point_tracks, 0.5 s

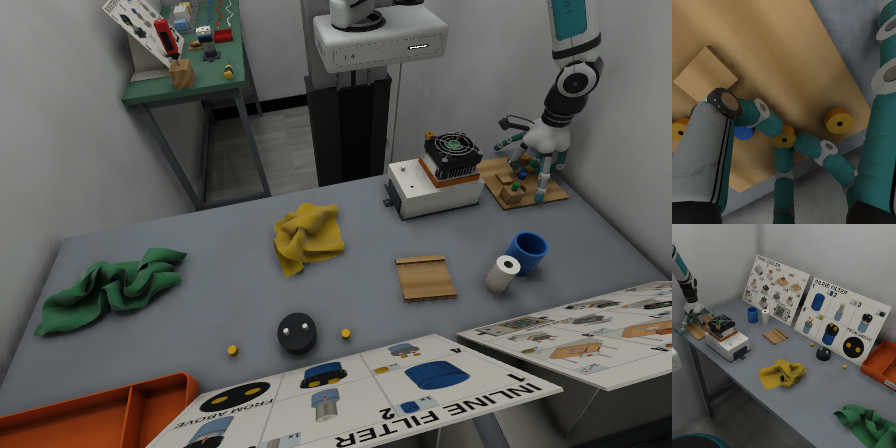R 508 -140 824, 6 64 76, 99 -15 5, 16, tips 0 -15 133, 104 -34 136, 9 14 133, -10 13 132, -104 -34 136. Base. Camera 578, -6 -64 -76
0: (547.9, 130.8, 0.732)
1: (520.2, 171.1, 0.823)
2: (533.3, 169.3, 0.824)
3: (0.000, -0.015, 0.133)
4: (0.104, -0.034, 0.136)
5: (0.009, 0.014, 0.133)
6: (-0.010, 0.013, 0.132)
7: (-0.104, -0.034, 0.136)
base: (0.000, 0.000, 0.000)

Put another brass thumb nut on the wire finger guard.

0: (556.3, 101.3, 0.663)
1: (527.9, 148.0, 0.755)
2: (536.6, 147.2, 0.755)
3: (0.000, -0.014, 0.131)
4: (0.102, -0.033, 0.138)
5: (0.009, 0.012, 0.132)
6: (-0.008, 0.011, 0.131)
7: (-0.102, -0.034, 0.138)
